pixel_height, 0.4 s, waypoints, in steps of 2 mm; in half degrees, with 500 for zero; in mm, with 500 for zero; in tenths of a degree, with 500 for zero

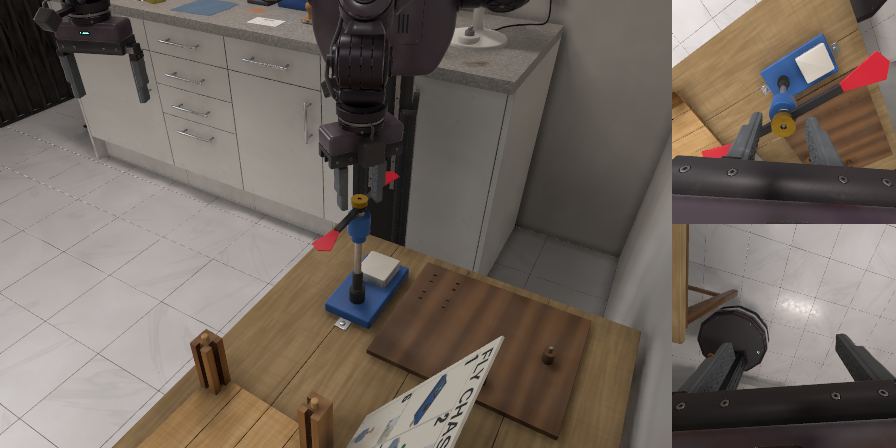R -387 355 854, 0 100 0, -98 0 18, 110. L 33 444 663, 0 100 0, 92 0 39, 46. Base. Camera 1480, 0 60 80, 100 1 0

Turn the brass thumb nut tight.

R110091562500500500500 L359189524500500500504 B500500500
